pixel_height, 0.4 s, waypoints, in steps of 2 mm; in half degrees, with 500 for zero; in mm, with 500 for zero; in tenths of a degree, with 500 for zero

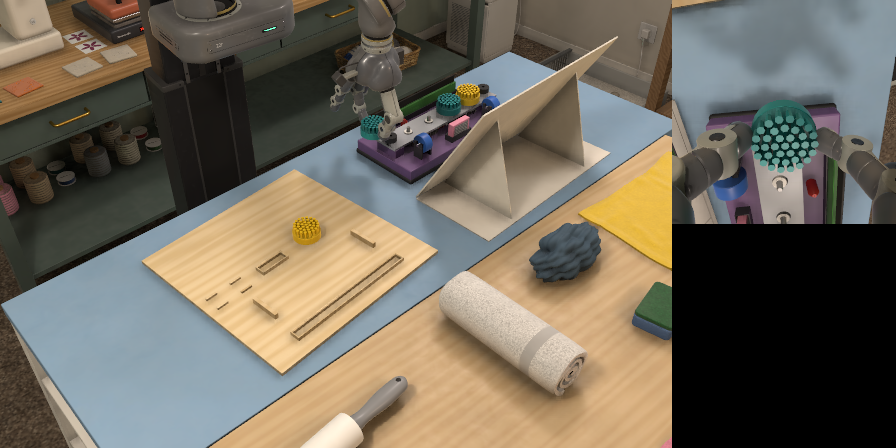R 45 825 1325, -4 100 5, -55 -7 83, 47, tips 0 -37 176, 30 101 174, 0 34 178, -30 98 175. Base. Camera 1808, -3 64 77, 100 4 0

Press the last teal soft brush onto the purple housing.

R418097497501505500486t500517495i500500500m500474492r500500500 B500500500
